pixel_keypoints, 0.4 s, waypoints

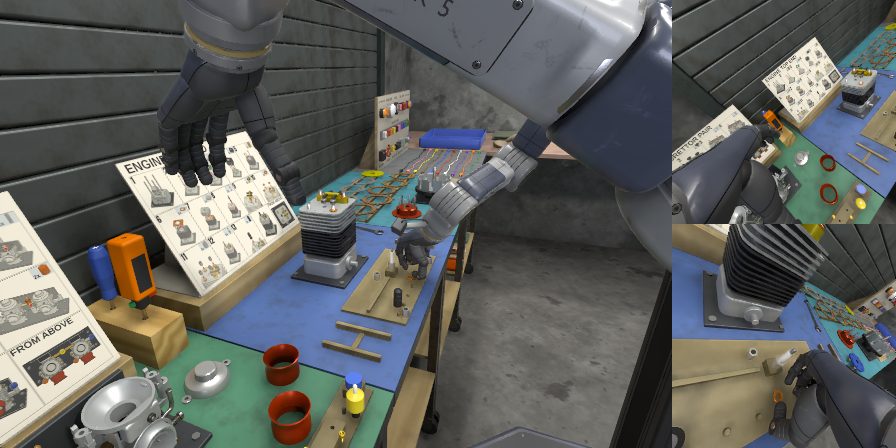R 176 118 889, 4 93 37, -37 -33 87, 14, tips 18 26 107, 17 67 108, 7 43 74, -10 40 66, -22 39 60. L -85 -39 377, 16 86 48, 72 23 -65, 96, tips 15 23 117, 21 -117 118, 4 -117 119, -13 -117 115, -28 -115 94. Base. Camera 457, -4 -93 -37

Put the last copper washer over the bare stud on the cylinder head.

R574512506575585509569577502i500500500m500500500r500500500l500500500 L376249500t500500500i500500500m499499500r500500500l500499499 B500500500
